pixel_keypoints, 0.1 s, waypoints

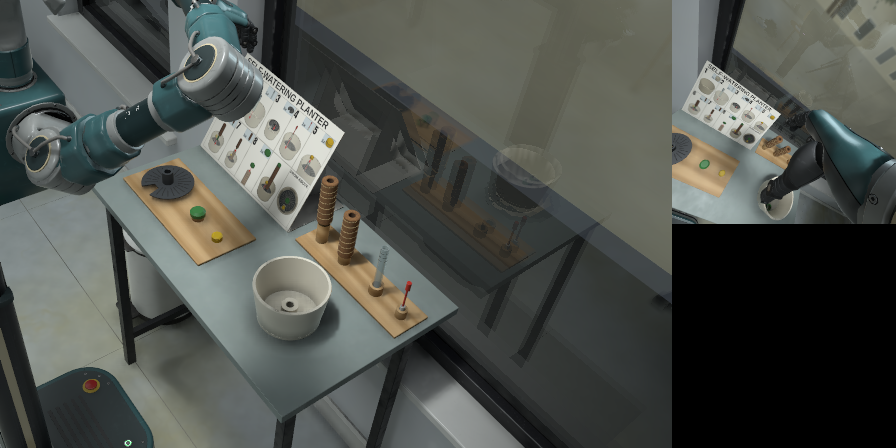R -226 -345 1467, -12 73 68, 77 -36 52, 96, tips 15 -12 123, 24 105 124, 6 106 125, -10 40 70, -22 38 65. Base. Camera 1313, 12 -73 -68

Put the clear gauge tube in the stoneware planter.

R390161501364255501413235501t500505501i500492501m500494500r500501497l500500495 B500500500
